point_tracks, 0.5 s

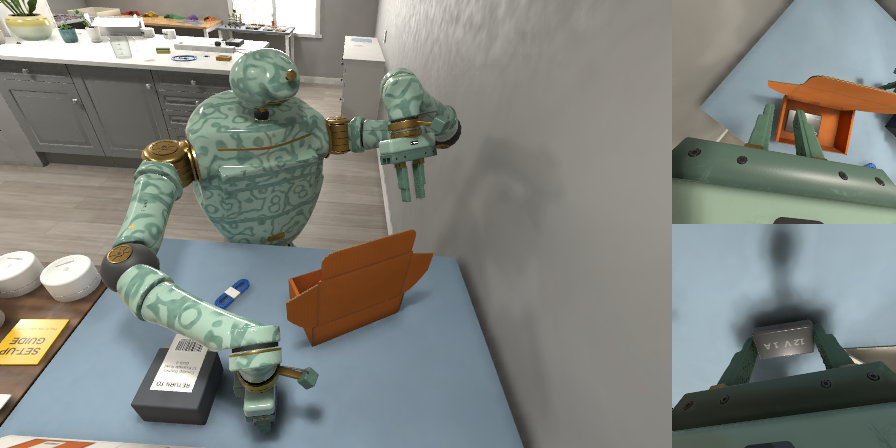R -137 352 621, -6 78 63, 12 63 -77, 70. L 165 -64 681, 17 96 22, -90 24 -36, 26. Base. Camera 690, 5 -78 -63
0: (259.5, 373.6, 0.546)
1: (266.0, 379.7, 0.655)
2: (263.7, 428.9, 0.586)
10: (405.3, 136.3, 0.655)
11: (403.3, 195.7, 0.673)
12: (420.7, 191.2, 0.689)
base: (0.000, 0.000, 0.000)

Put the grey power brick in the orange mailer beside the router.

0: (242.4, 331.1, 0.505)
1: (251.7, 347.8, 0.611)
2: (249.2, 390.7, 0.550)
10: (405.3, 136.0, 0.655)
11: (403.3, 195.4, 0.673)
12: (420.8, 190.9, 0.690)
